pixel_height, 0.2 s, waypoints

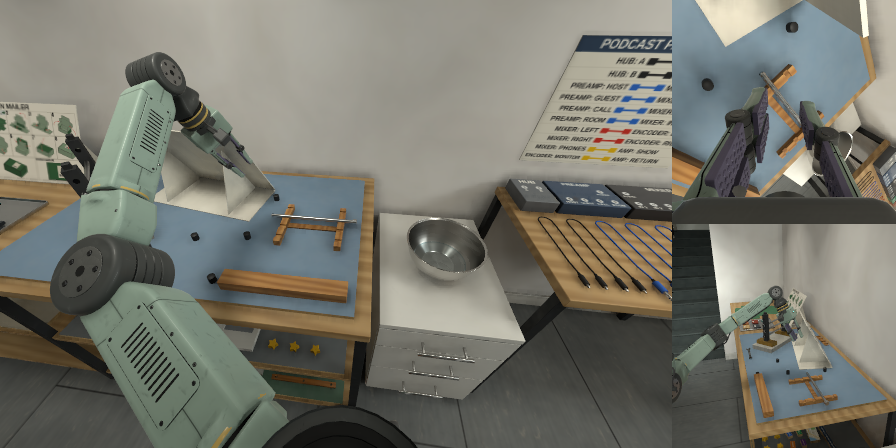R -251 322 613, 30 88 36, 61 -47 64, 30. Base. Camera 561, 0 66 75, 100 0 0

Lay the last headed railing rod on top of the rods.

R277174202482478508500 B500500500
